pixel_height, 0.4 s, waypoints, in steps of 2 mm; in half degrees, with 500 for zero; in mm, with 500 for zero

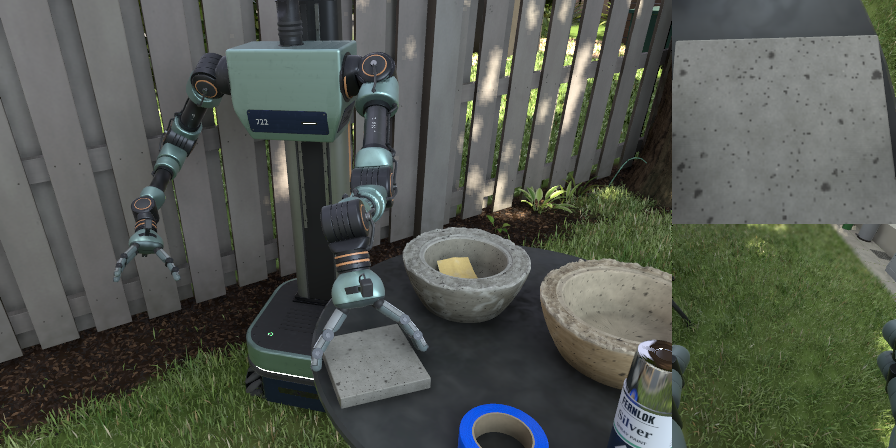R -524 691 1153, 24 37 -90, -89 -29 -36, 126, tips 0 -75 146, 12 74 147, -12 74 147. L 32 584 679, 14 83 -54, -98 4 -19, 126, tips 0 91 135, 12 -90 137, -12 -90 136. Camera 1330, -2 44 90, 100 4 0

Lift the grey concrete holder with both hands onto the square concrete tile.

R146274319500500500500 L369328403t500500500i500500499m500499499
